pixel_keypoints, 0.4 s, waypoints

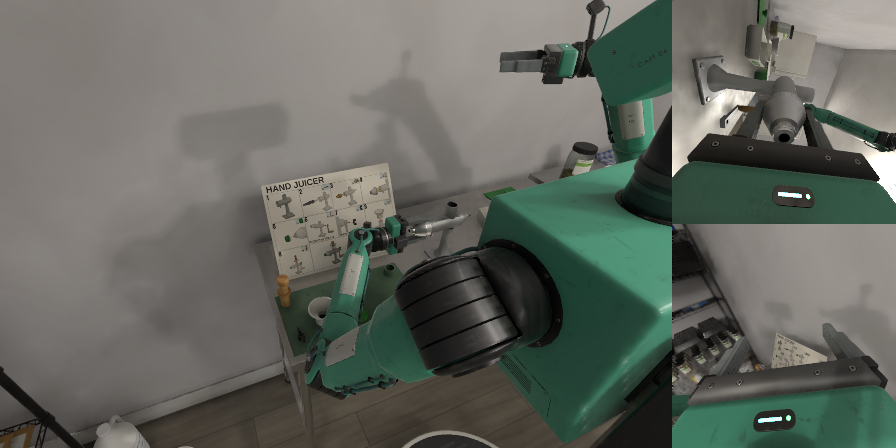R 366 -349 753, -93 -12 35, 36 -52 77, 110. L 262 12 1059, 93 -22 28, -1 -80 -60, 57. Base. Camera 796, -1 -80 -60

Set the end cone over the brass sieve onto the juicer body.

R732253500668265500667250500 L552517502589490505585515498 B500500500
